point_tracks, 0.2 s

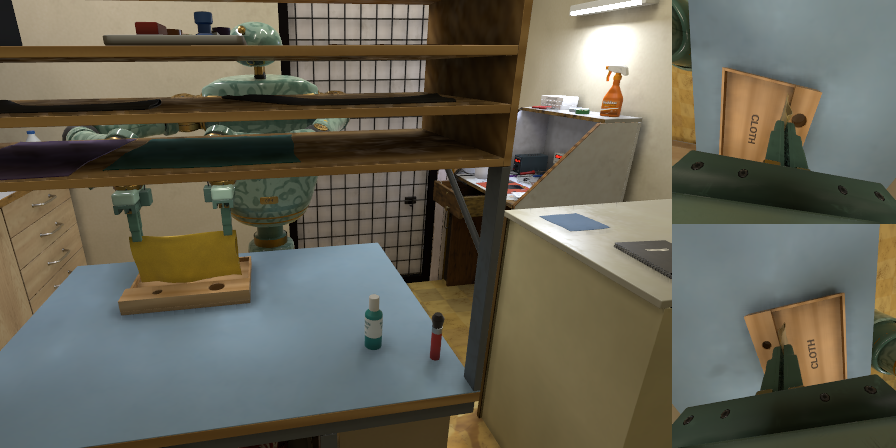R -479 29 1017, 1 94 35, -18 -34 92, 3. L -268 14 1045, 1 94 35, 18 35 -92, 3. Base. Camera 544, -1 -94 -35
0: (127.6, 186.7, 0.976)
1: (135.3, 236.5, 1.007)
2: (137.7, 233.1, 1.028)
10: (221.9, 181.6, 1.003)
11: (226.6, 230.2, 1.035)
12: (227.1, 226.9, 1.056)
base: (0.000, 0.000, 0.000)

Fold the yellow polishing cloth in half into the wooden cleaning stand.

0: (128.8, 195.3, 0.975)
1: (136.2, 245.0, 1.006)
2: (138.9, 241.0, 1.029)
10: (222.4, 190.0, 1.006)
11: (227.0, 238.4, 1.037)
12: (227.6, 234.5, 1.060)
